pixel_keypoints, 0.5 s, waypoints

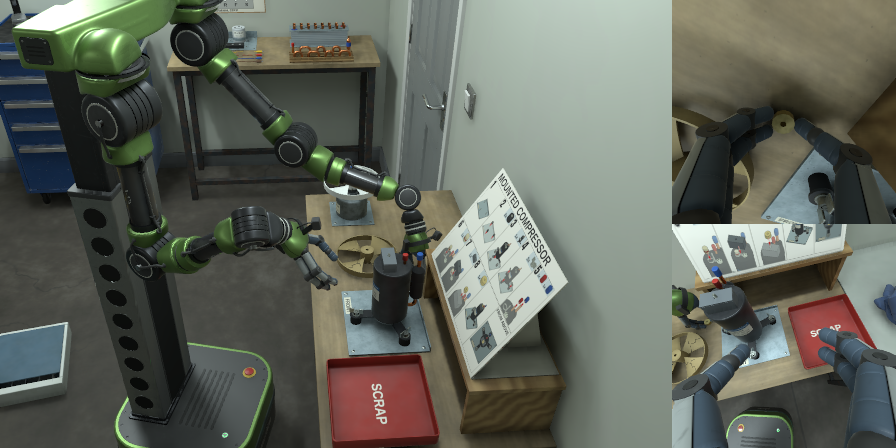R -13 103 1419, 70 61 36, -9 59 -81, 75, tips 0 -47 145, 12 46 147, -12 46 147. L 224 144 1815, -2 80 60, 42 56 -72, 22, tips 0 20 145, 12 -20 146, -12 -19 146. Base. Camera 2017, 1 -81 -59

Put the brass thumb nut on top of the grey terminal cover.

R455518500495545502491588498t500501500i500500500m500500500 L579524500577575504573569496t500485494i500513496m500512497 B500500500
